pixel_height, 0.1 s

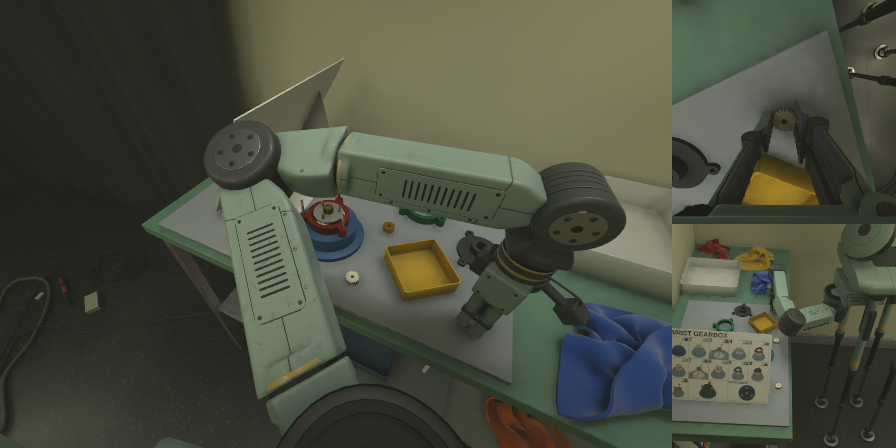R 237 425 203, 0 100 0, -77 0 -64, 23. Base. Head 18 45. Camera 459, 0 71 71, 100 0 0

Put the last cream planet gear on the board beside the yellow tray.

R476316034500500500512 B500500500 E500500
